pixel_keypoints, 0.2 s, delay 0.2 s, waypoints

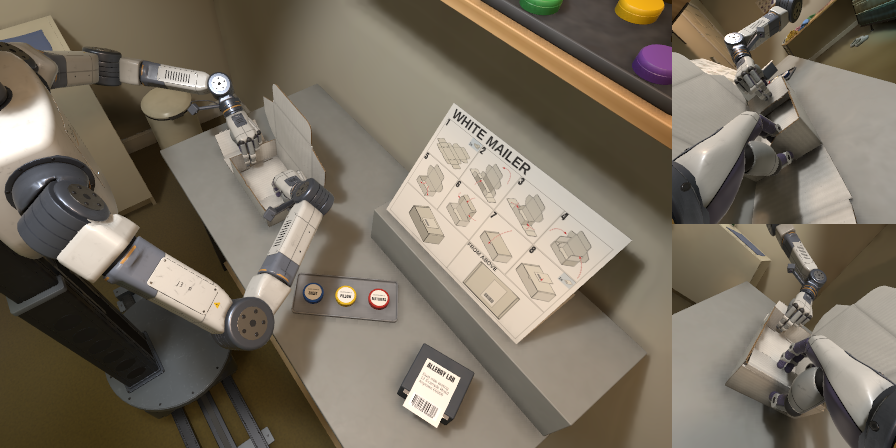R -139 -68 1174, -13 36 92, -49 -83 26, 37, tips 15 19 124, 24 70 125, 6 72 126, -10 40 65, -21 40 58. L -266 -196 1305, 14 75 64, -53 -49 69, 0, tips 17 -44 124, 24 -57 125, 8 -57 127, -11 -43 56, -22 -42 51. Base. Camera 997, 0 -57 -82

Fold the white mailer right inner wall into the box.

R448430504451469506444450503t500503499i500499500m500499499r501501499l501500499 L402350503411401502413405502t499488495i498508497m498511495r500500500l501502501 B500500500
